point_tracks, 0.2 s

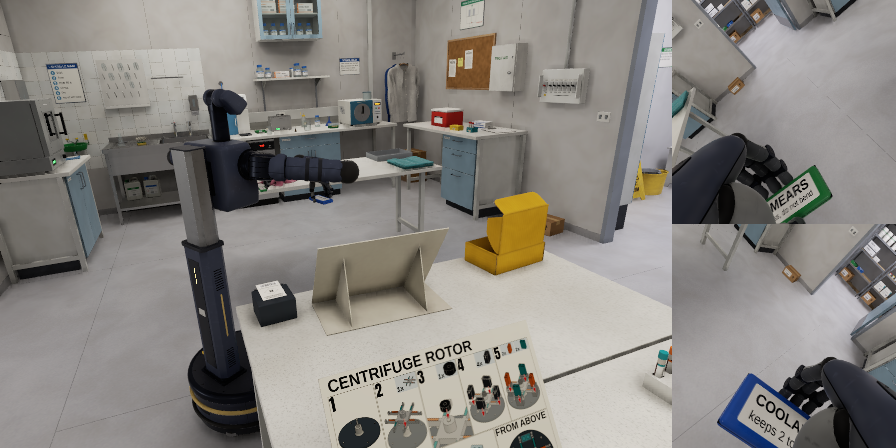R -77 -125 2003, 7 93 35, 77 -27 57, 53, tips 15 15 125, 21 83 125, 4 83 125, -13 83 121, -28 79 109. L -402 -198 2258, 8 94 34, -94 18 -28, 32, tips 16 -25 124, 21 -71 125, 4 -71 125, -12 -71 121, -27 -69 109. Base. Camera 726, -5 -94 -34
0: (316.7, 172.8, 1.961)
1: (312.9, 198.9, 1.982)
2: (324.9, 195.3, 2.023)
3: (0.015, 0.015, 0.125)
4: (0.021, 0.083, 0.125)
5: (0.004, 0.083, 0.125)
6: (-0.013, 0.083, 0.121)
7: (-0.028, 0.079, 0.109)
10: (257.8, 164.8, 2.216)
11: (256.2, 187.3, 2.250)
12: (265.6, 185.8, 2.265)
13: (0.016, -0.025, 0.124)
14: (0.021, -0.071, 0.125)
15: (0.004, -0.071, 0.125)
16: (-0.012, -0.071, 0.121)
17: (-0.027, -0.069, 0.109)
base: (0.000, 0.000, 0.000)

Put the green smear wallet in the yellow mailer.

0: (316.9, 172.8, 1.961)
1: (314.2, 198.6, 1.986)
2: (323.8, 195.7, 2.020)
3: (0.016, 0.036, 0.121)
4: (0.021, 0.071, 0.124)
5: (0.004, 0.077, 0.125)
6: (-0.012, 0.080, 0.121)
10: (258.0, 164.8, 2.217)
11: (257.7, 187.1, 2.253)
12: (264.5, 186.0, 2.263)
13: (0.016, -0.036, 0.121)
14: (0.021, -0.066, 0.124)
15: (0.004, -0.067, 0.123)
16: (-0.012, -0.069, 0.121)
17: (-0.027, -0.070, 0.109)
base: (0.036, -0.001, -0.038)
